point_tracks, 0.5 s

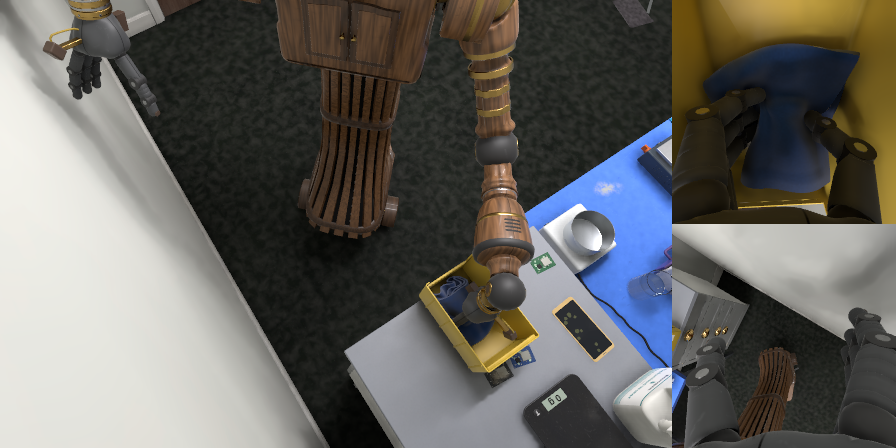R -393 -231 823, -7 70 71, -91 -33 23, 126, tips 0 -75 145, 23 74 147, 0 74 147, -23 74 147. L 327 224 1138, -7 38 92, -84 48 -25, 48, tips 0 31 145, 23 -28 146, 0 -34 147, -23 -32 147. Camera 1180, 0 -34 -94
0: (97.0, 28.2, 0.738)
1: (150.3, 105.9, 0.806)
2: (85.2, 84.4, 0.840)
3: (0.000, -0.075, 0.145)
4: (0.023, 0.074, 0.147)
5: (0.000, 0.074, 0.147)
6: (-0.023, 0.074, 0.147)
10: (483.8, 302.7, 1.027)
11: (455.6, 320.3, 1.129)
12: (476.5, 305.8, 1.146)
13: (0.000, 0.031, 0.145)
14: (0.023, -0.028, 0.146)
15: (0.000, -0.034, 0.147)
16: (-0.023, -0.032, 0.147)

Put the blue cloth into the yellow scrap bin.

0: (97.5, 28.5, 0.737)
1: (150.8, 106.2, 0.806)
2: (85.5, 84.6, 0.839)
10: (483.9, 302.7, 1.031)
11: (448.1, 325.4, 1.128)
12: (483.9, 300.4, 1.157)
13: (0.000, 0.061, 0.142)
14: (0.023, -0.060, 0.144)
15: (0.000, -0.054, 0.145)
16: (-0.023, -0.055, 0.145)
